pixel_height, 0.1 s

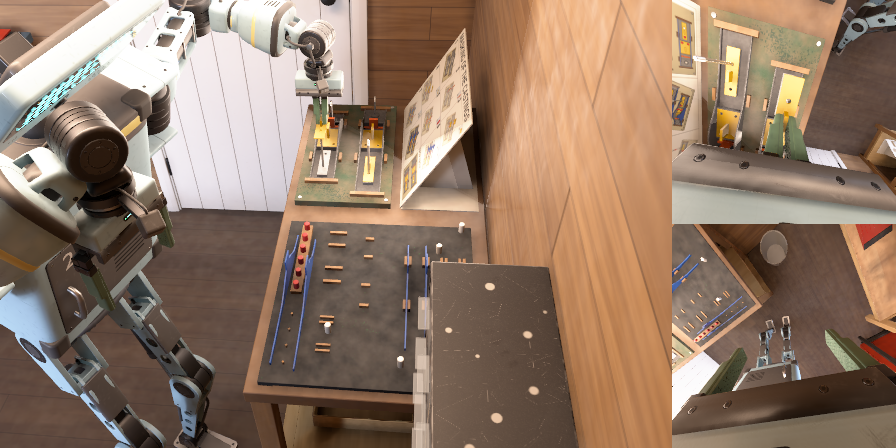R -290 634 571, 0 100 0, -47 0 -88, 110. L -80 962 1348, -1 100 -9, -99 0 11, 5. Base. Camera 1124, -3 70 71, 100 5 0

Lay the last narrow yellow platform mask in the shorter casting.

L321120157500500500495 B500500500
